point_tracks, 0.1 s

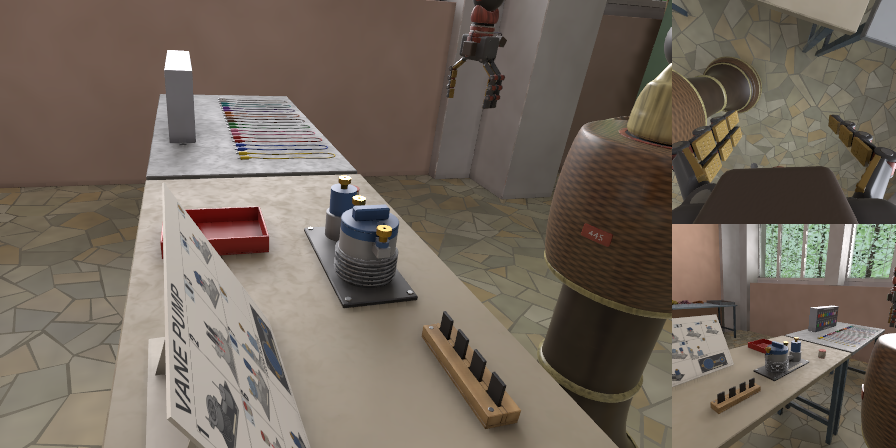R 374 -342 1360, -7 90 43, -56 -39 73, 132. Base. Camera 515, 7 -90 -43
0: (475.8, 57.5, 1.309)
1: (488.7, 107.9, 1.305)
2: (447.9, 96.7, 1.416)
base: (0.000, 0.000, 0.000)

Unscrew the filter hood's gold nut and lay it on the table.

0: (475.7, 57.5, 1.309)
1: (488.5, 107.9, 1.304)
2: (447.7, 96.6, 1.416)
base: (0.015, -0.052, 0.000)
